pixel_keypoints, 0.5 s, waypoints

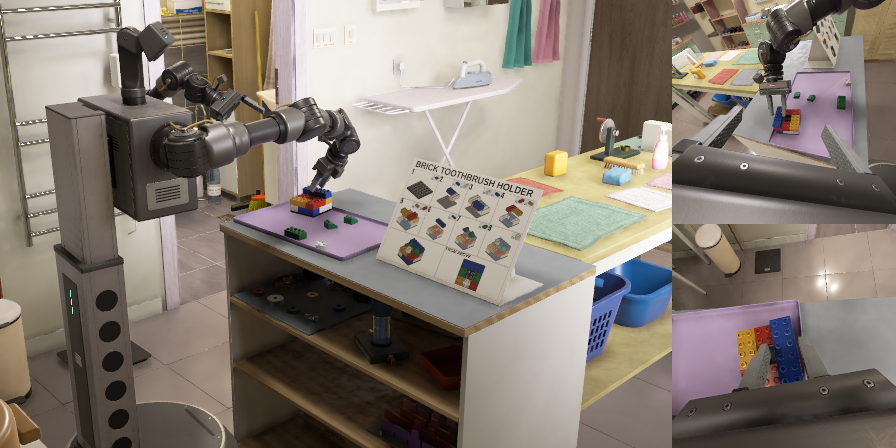R -61 -124 2705, -45 66 60, 60 -27 75, 40. L -272 -328 2658, 84 52 -14, -49 65 -58, 110. Base. Camera 870, 0 -94 -33

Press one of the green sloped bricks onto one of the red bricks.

R504444428485483442503479435 L383317500 B500500500
